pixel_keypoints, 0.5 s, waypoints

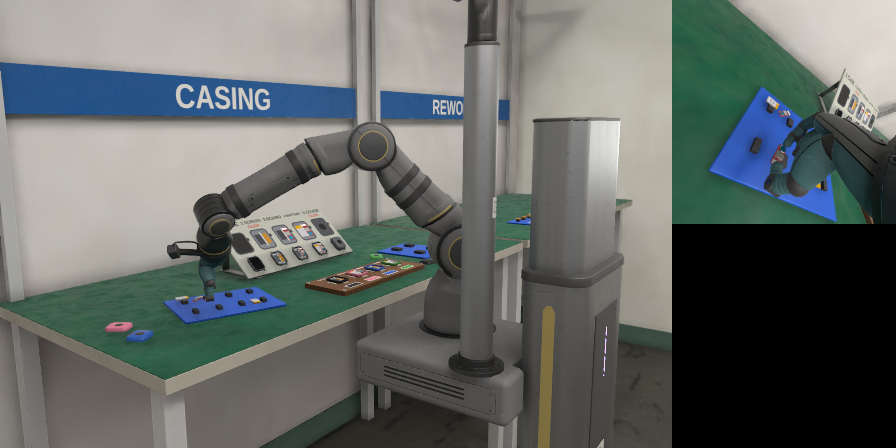R -260 155 1186, 2 99 15, -27 -14 95, 15, tips 14 20 91, 14 58 92, 6 36 58. Base. Camera 364, -2 -99 -15

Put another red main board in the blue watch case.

R424485568422569571429564564t500502499i500496499m500500500 B500500500
